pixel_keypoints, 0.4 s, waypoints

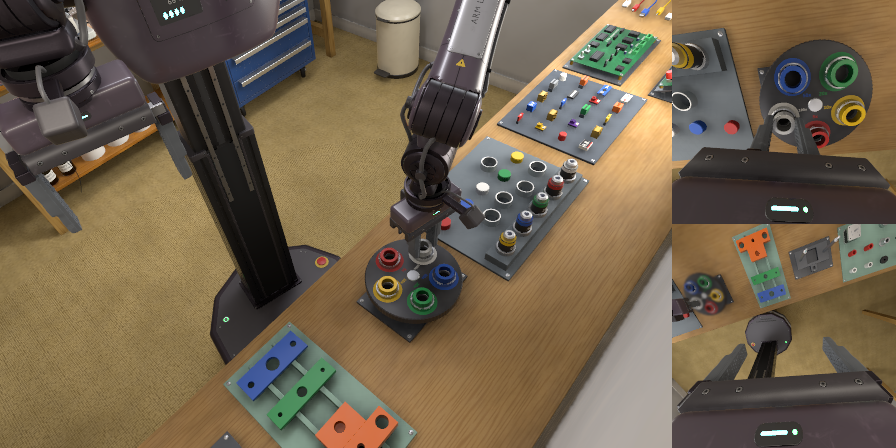R -216 -34 482, 10 64 76, -83 48 -29, 110. L 152 36 815, 10 64 76, -81 49 -31, 30. Base. Camera 1581, -10 -64 -76

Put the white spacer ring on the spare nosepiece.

R230302500 L589462505581536511590527499 B500500500
